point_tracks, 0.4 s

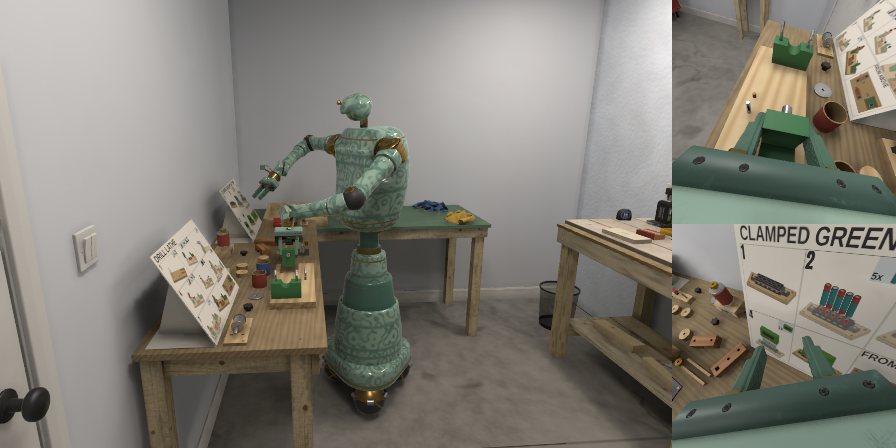R -412 -145 2291, -58 75 -33, -65 -18 74, 51. L -183 116 1684, 5 76 -65, -100 2 -6, 49. Base. Camera 619, -1 -97 -24
0: (270.9, 179.2, 2.331)
1: (260.1, 196.4, 2.265)
2: (253.2, 194.6, 2.318)
10: (288.0, 229.2, 1.763)
11: (278.5, 253.2, 1.682)
12: (296.5, 252.8, 1.687)
base: (0.000, 0.000, 0.000)

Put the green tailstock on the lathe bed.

0: (271.0, 179.1, 2.330)
1: (260.2, 196.4, 2.265)
2: (253.3, 194.6, 2.317)
10: (287.9, 230.1, 1.764)
11: (279.9, 254.1, 1.684)
12: (295.3, 253.5, 1.687)
